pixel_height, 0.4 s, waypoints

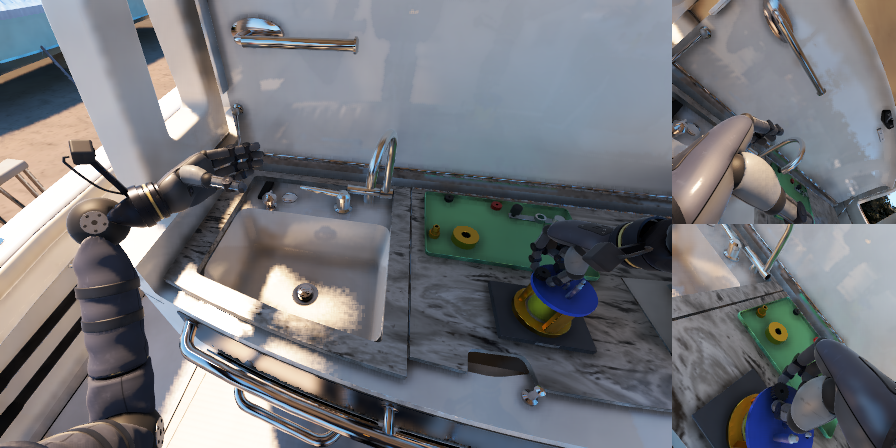R 355 425 300, 0 100 0, -20 0 98, 10, tips 11 29 124, 16 63 126, 7 45 62, -11 43 56, -22 42 51. L -145 287 410, 100 -7 2, 1 -7 -100, 96, tips 15 12 123, 21 -106 124, 4 -106 125, -13 -107 122, -28 -104 102. Base. Camera 543, 0 72 70, 100 0 0

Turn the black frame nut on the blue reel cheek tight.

R543272116500498500508t504494501i499505499m500499506r501497504l500498504 L247166256 B500500500
